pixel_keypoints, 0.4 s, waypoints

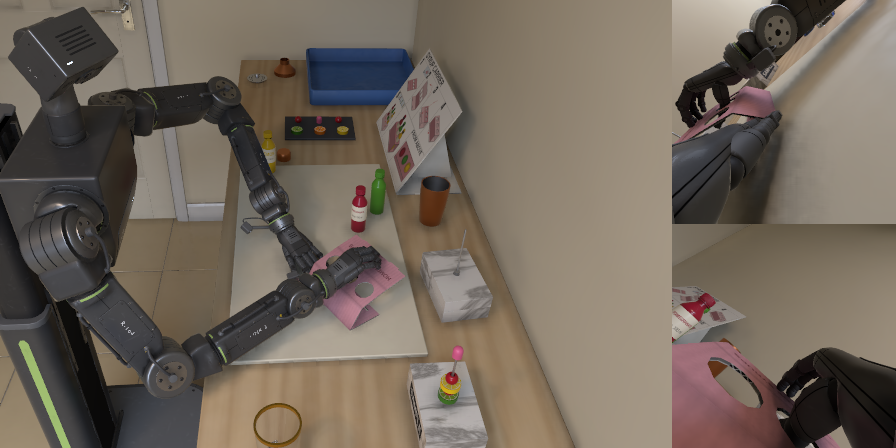R 70 95 1395, 66 16 74, 48 -84 -24, 32, tips 13 21 105, 18 64 106, 3 67 105, -11 61 103, -23 58 92. L -92 122 1506, 14 85 51, -62 -32 72, 25, tips 46 -87 62, 22 -120 82, 4 -129 85, -15 -121 83, -33 -103 71. Base. Camera 1009, 3 -79 -61

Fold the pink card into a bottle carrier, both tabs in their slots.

R495555502524577502534552503t500507500i500499500m500500500r500498500l500491500 L455520503457575504464583512i501516513m499527520r500502502 B500500500
